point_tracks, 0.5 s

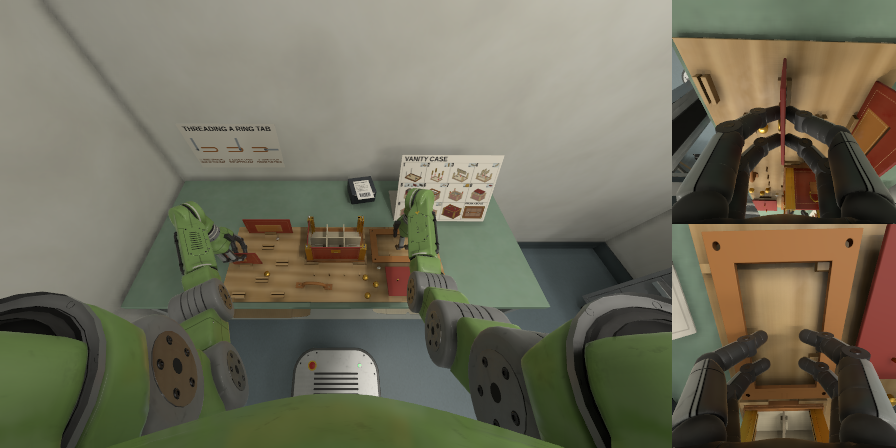R 268 68 928, 0 56 83, 0 83 -56, 34, tips 18 -25 146, 18 25 147, -18 25 146, -18 -25 146. L -365 116 852, 26 54 80, 0 -83 56, 0, tips 18 6 146, 18 -8 146, -18 -8 146, -18 7 146. Base. Head 0 56. Camera 873, 0 -56 -83
0: (407.5, 223.2, 0.828)
1: (398.6, 233.9, 0.943)
2: (400.8, 245.2, 0.912)
3: (0.018, -0.025, 0.146)
4: (0.018, 0.025, 0.147)
5: (-0.018, 0.025, 0.146)
6: (-0.018, -0.025, 0.146)
10: (217.6, 238.0, 0.756)
11: (239.6, 251.0, 0.857)
12: (238.4, 255.8, 0.846)
13: (0.018, 0.006, 0.146)
14: (0.018, -0.008, 0.146)
15: (-0.018, -0.008, 0.146)
16: (-0.018, 0.007, 0.146)
base: (0.000, 0.000, 0.000)
head: (0.001, 0.978)

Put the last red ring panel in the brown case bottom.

0: (407.5, 223.2, 0.828)
1: (398.5, 233.9, 0.943)
2: (400.7, 245.2, 0.912)
3: (0.019, -0.025, 0.146)
4: (0.018, 0.026, 0.146)
10: (230.0, 225.7, 0.703)
11: (251.5, 239.7, 0.808)
12: (251.5, 244.5, 0.797)
13: (0.018, -0.019, 0.130)
14: (0.018, 0.026, 0.123)
15: (-0.018, 0.029, 0.121)
16: (-0.018, -0.030, 0.120)
head: (0.003, 0.978)
